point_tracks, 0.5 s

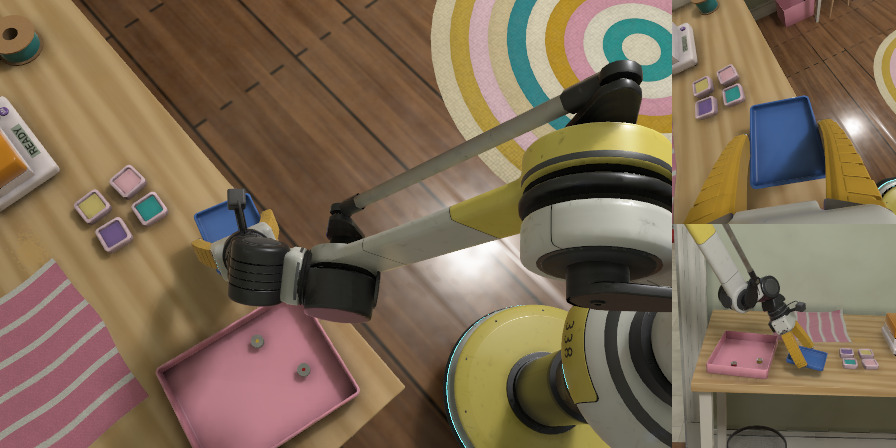R -167 15 947, -28 -16 95, 90 -40 20, 96. Camera 964, 0 -35 -94
0: (242.8, 246.7, 0.833)
1: (199.9, 246.3, 0.935)
2: (265.9, 218.0, 0.958)

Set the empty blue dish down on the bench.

0: (251.6, 267.9, 0.895)
1: (210.7, 256.1, 0.994)
2: (265.2, 228.6, 1.012)
